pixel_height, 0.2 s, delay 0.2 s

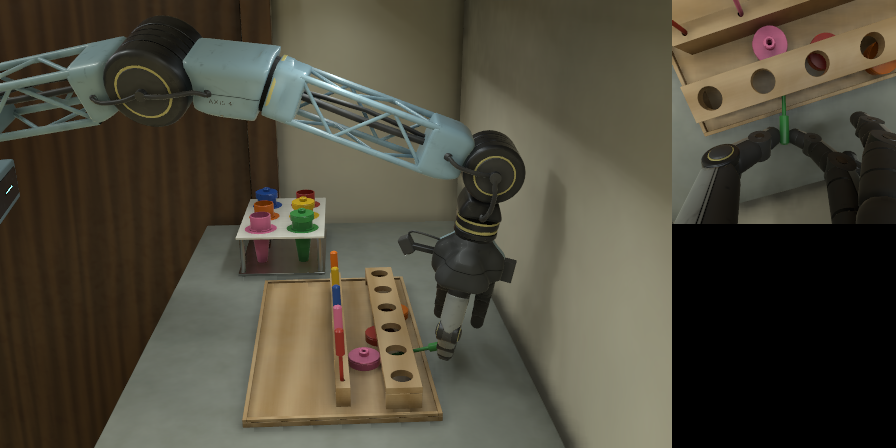R 159 516 934, -16 98 7, 32 -2 95, 7, tips 0 -16 175, 30 95 176, 0 14 178, -30 95 176. Camera 570, -1 33 94, 100 2 0

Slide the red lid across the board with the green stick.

R453322063497497490493t500506498i500500500m500488495r500500500
